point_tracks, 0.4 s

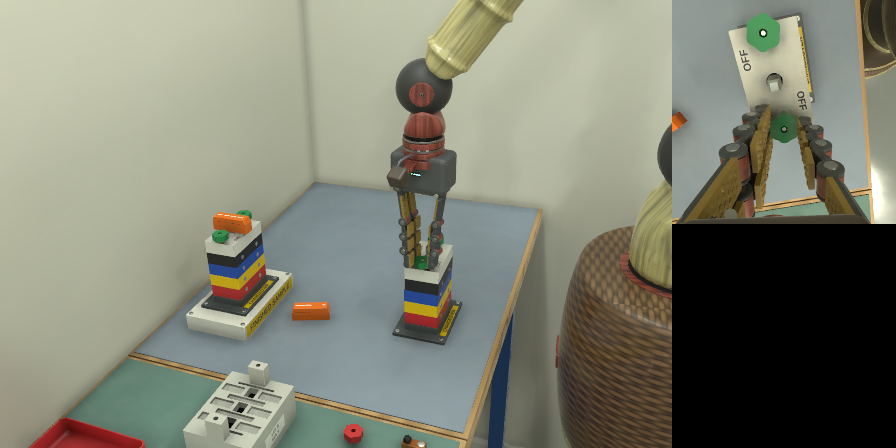R 142 49 1108, 5 89 44, 85 19 -49, 23. Camera 705, -5 -89 -45
0: (422.1, 185.5, 1.055)
1: (409.7, 250.1, 1.119)
2: (433.6, 255.8, 1.098)

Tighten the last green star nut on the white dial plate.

0: (422.2, 185.1, 1.055)
1: (405.9, 248.7, 1.123)
2: (438.0, 256.5, 1.094)
